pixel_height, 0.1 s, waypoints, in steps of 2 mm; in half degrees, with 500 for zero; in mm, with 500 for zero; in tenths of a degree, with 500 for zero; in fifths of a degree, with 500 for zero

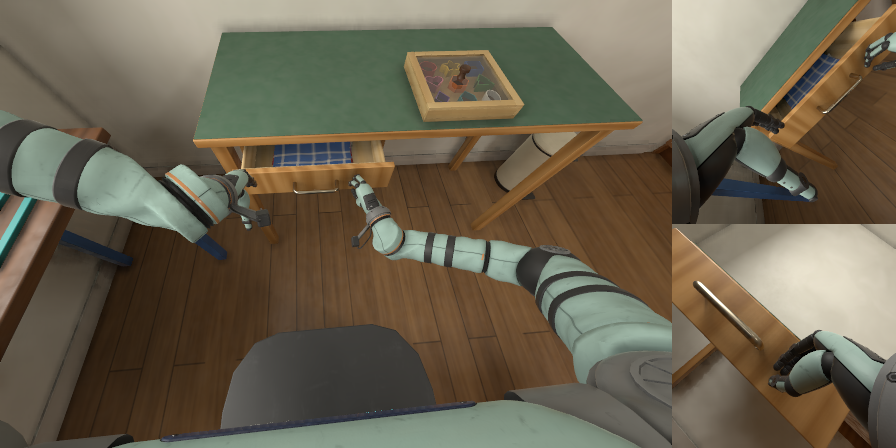R 61 550 395, -29 61 74, -23 -79 57, 8, tips 13 29 104, 18 49 105, 4 51 106. L -168 409 251, 0 100 5, 8 5 -99, 81, tips 13 11 103, 18 -88 105, 4 -89 105. Base. Head -5 50. Camera 1256, 2 89 45, 100 -2 0

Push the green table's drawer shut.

R352173353508504503501t500500500i500500500m500502500 L249202423499501501500t500500500i500498499m500500500 B499500500 E497497
